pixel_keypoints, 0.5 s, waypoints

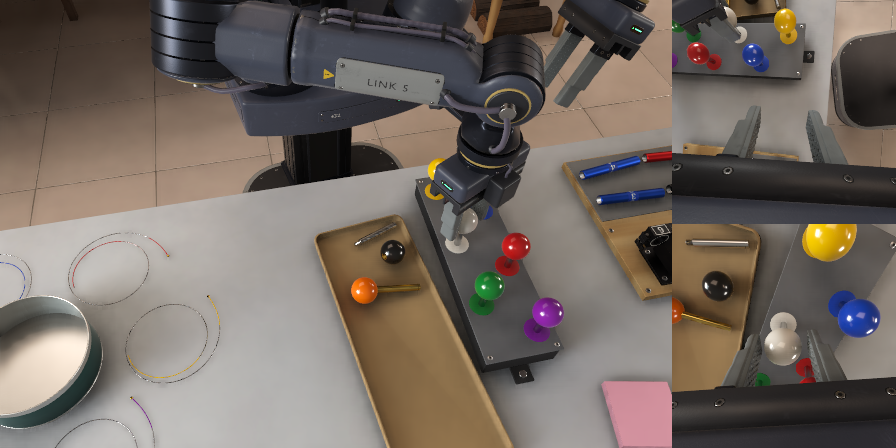R 167 -6 724, 0 60 80, 79 -49 37, 45. L 290 -182 736, -40 73 56, -20 -66 72, 45. Camera 664, 0 -60 -80

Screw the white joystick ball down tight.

R647396500617507503637478496 L779165499
